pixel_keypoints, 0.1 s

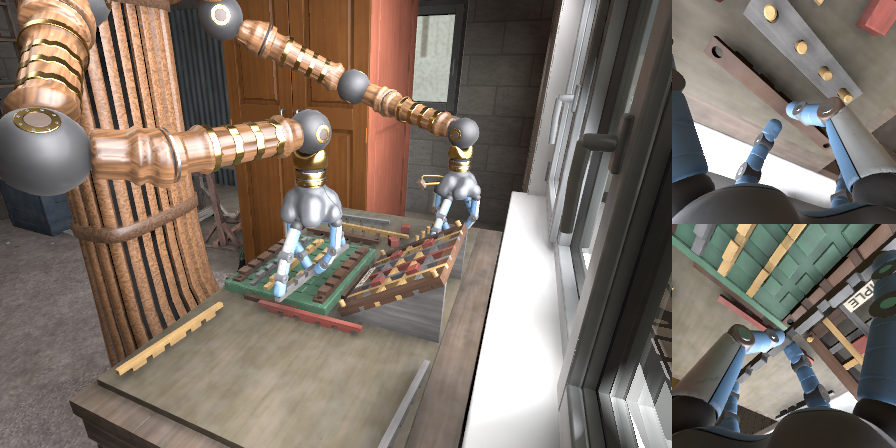R -50 87 858, 0 93 37, 88 18 -44, 5, tips 0 -12 178, 129 0 170, 0 12 178, -121 0 174. L 351 12 1196, 1 93 38, -80 -22 56, 16, tips 0 18 179, 146 0 158, 0 -18 178, -146 0 158. Base. Camera 531, -1 -93 -38

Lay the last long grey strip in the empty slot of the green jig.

R481470560478542557485545561t500523484i493500504m500465473r505500502 L619448500608502502621507498i500500500m500501500r500500500 B500500500
